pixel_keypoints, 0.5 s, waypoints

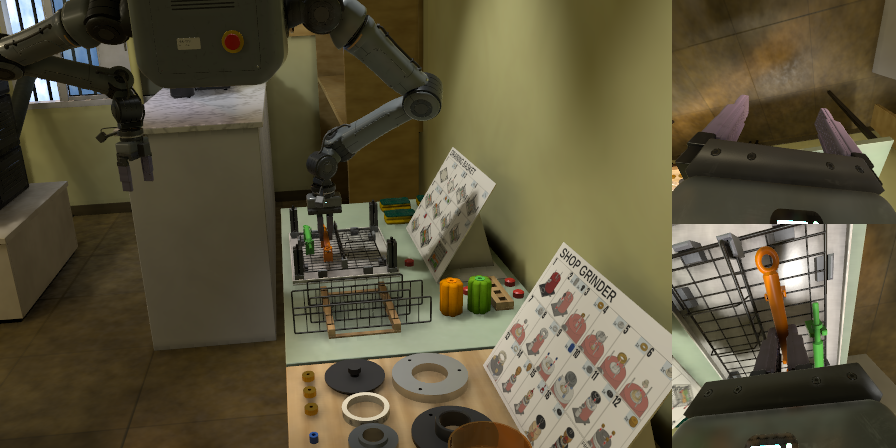R -29 33 1866, 5 94 35, -99 7 -7, 14. L -565 -120 1857, 5 94 34, 30 -33 89, 94. Base. Camera 742, -4 -94 -34

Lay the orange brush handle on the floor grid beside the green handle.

R487462504493521503486522503 L297374500314428500291444500 B500500500
